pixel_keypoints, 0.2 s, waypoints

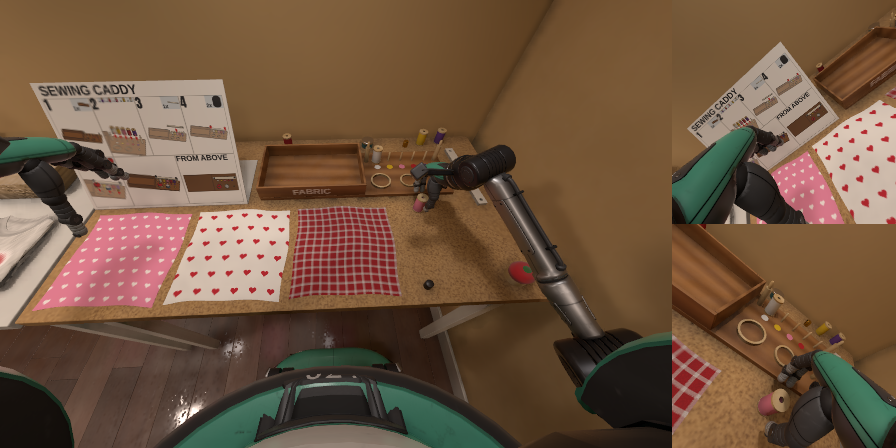R 232 -71 595, 0 57 82, -4 -82 57, 52, tips 14 13 124, 24 80 126, 7 80 125, -10 41 66, -21 39 60. L -384 -41 364, -1 57 82, 4 82 -57, 96, tips 15 12 123, 21 -106 124, 4 -106 125, -13 -107 122, -28 -104 102. Base. Camera 1297, 0 -57 -82

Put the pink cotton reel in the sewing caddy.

R601409514589480508581446515t500500500i500500500r500500500l500500500 L179362500 B500500500
